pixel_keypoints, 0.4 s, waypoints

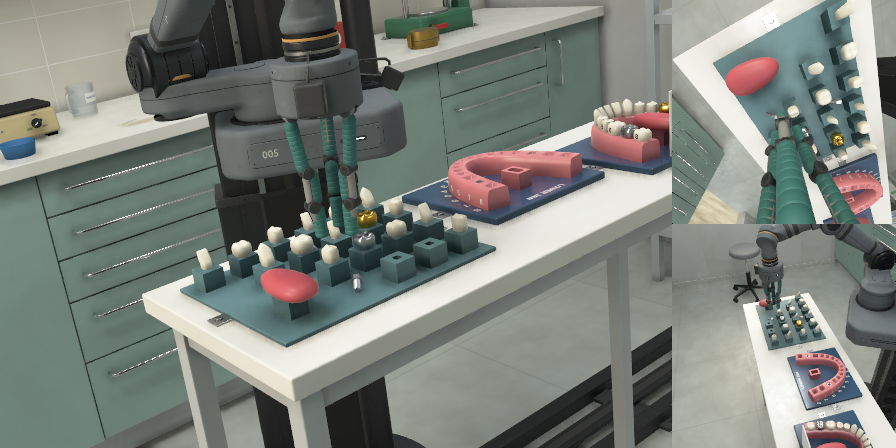R 1 -3 1039, 13 93 33, -81 -9 58, 26. Base. Camera 390, -14 -94 -32

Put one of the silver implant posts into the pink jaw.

R495356502524503502494497501 B500500499
